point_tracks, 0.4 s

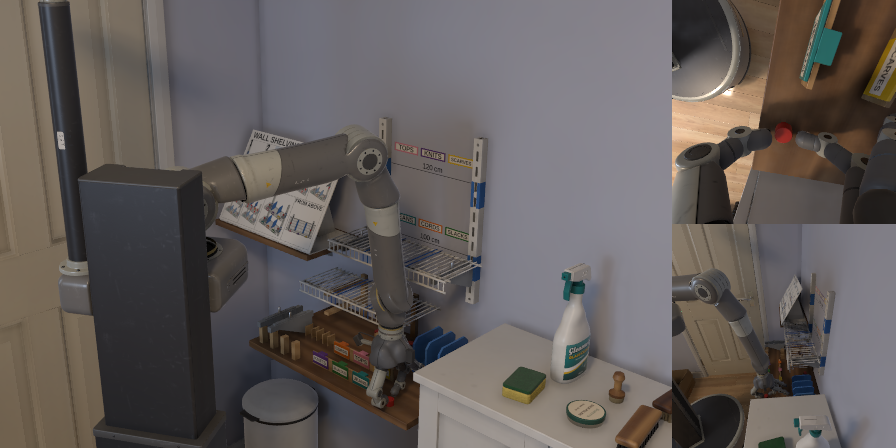R 132 432 2082, 0 94 34, 58 -27 77, 28, tips 0 -27 158, 30 125 157, 0 25 160, -30 124 157. Base. Camera 1131, 0 -94 -34
0: (389.3, 354.2, 2.041)
1: (383.1, 401.4, 2.063)
2: (393.4, 393.0, 2.100)
3: (0.000, -0.027, 0.158)
4: (0.030, 0.125, 0.157)
5: (0.000, 0.025, 0.160)
6: (-0.030, 0.124, 0.157)
base: (0.000, 0.000, 0.000)

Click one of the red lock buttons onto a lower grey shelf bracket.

0: (389.1, 355.5, 2.042)
1: (383.2, 402.4, 2.065)
2: (393.1, 394.4, 2.100)
3: (0.000, -0.025, 0.158)
5: (0.000, 0.022, 0.160)
6: (-0.030, 0.125, 0.157)
